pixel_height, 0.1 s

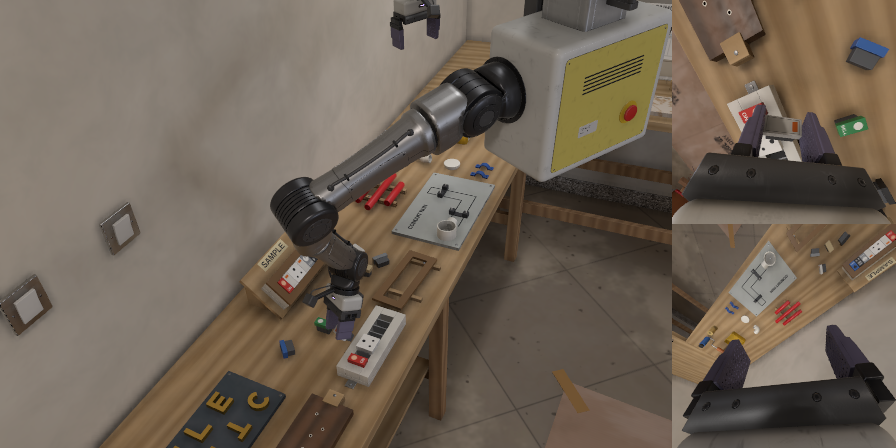R 147 578 1504, 0 100 0, -87 0 -50, 94. L -94 1101 1027, -22 92 -33, -47 20 86, 44. Base. Camera 1208, -6 60 79, 100 9 0

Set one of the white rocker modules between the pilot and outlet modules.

R415037630 L343328112491491515489
